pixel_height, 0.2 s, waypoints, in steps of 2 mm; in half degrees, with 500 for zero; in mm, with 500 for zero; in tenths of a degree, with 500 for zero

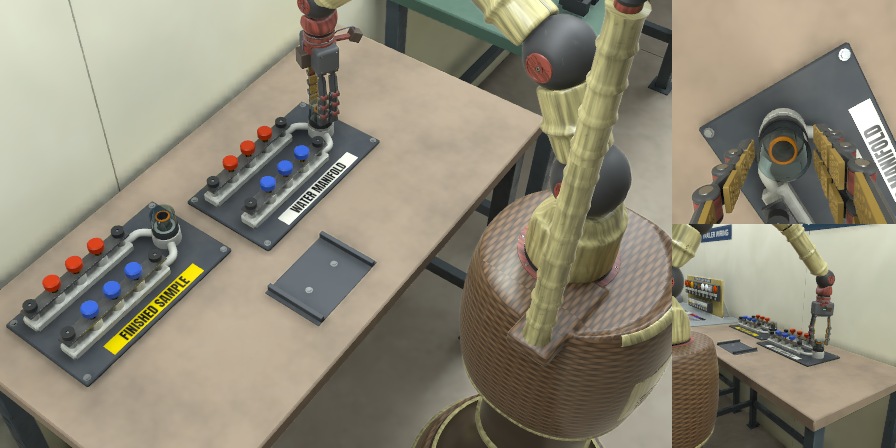R -38 1330 1492, 0 100 0, 44 0 -90, 58. Base. Camera 2297, 0 76 66, 100 0 0

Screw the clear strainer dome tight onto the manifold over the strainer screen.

R320105483500445500500
